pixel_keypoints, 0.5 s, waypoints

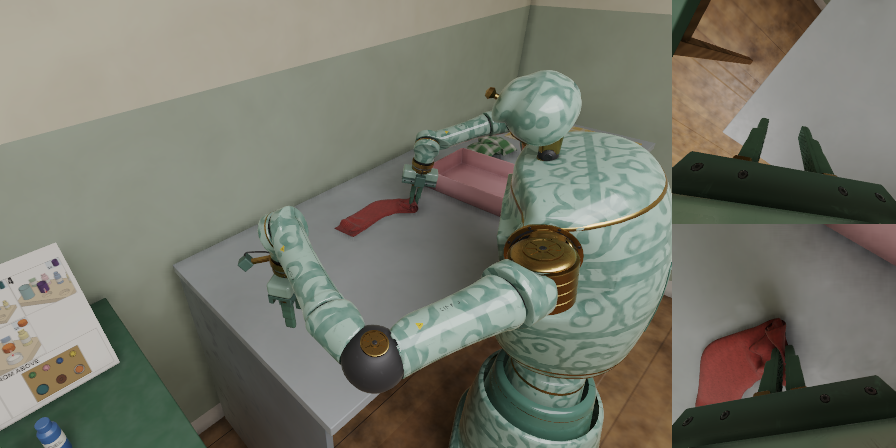R 265 -80 1473, -10 81 58, 99 16 -6, 6. L -84 184 900, 5 83 56, 32 -54 78, 42. Base. Camera 789, -5 -83 -56

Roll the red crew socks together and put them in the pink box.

R571410497570458495575456495 L453564501465615501453647501 B500500500
